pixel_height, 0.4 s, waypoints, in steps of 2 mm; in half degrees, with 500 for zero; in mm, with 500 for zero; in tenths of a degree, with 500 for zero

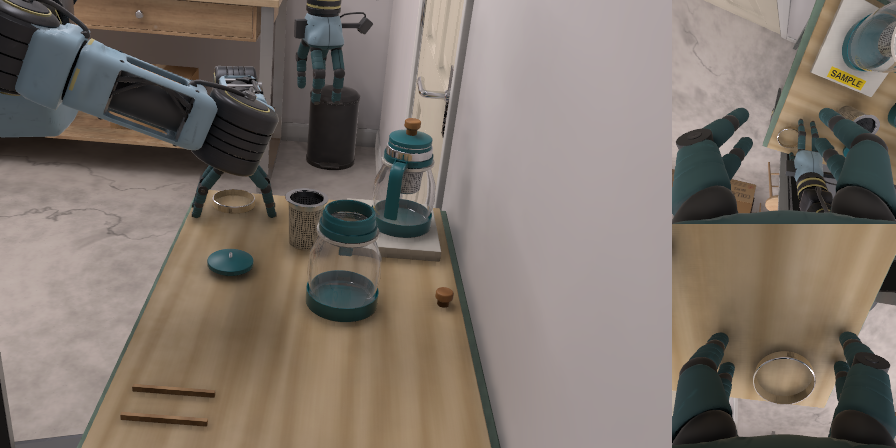R -138 596 1204, 1 100 0, -99 1 -14, 112, tips 19 -66 131, 19 66 131, -19 67 131, -19 -66 131. L -2 401 1310, 0 100 0, 32 0 -95, 72, tips 19 44 131, 19 -44 131, -19 -44 131, -19 44 131. Base. Camera 1474, 3 46 89, 100 -7 0

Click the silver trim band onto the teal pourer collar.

R233203439500500500490t500510500i500490500m500489500r500511500 L317087537500500500499i500500500m500500500r500500500 B500500500
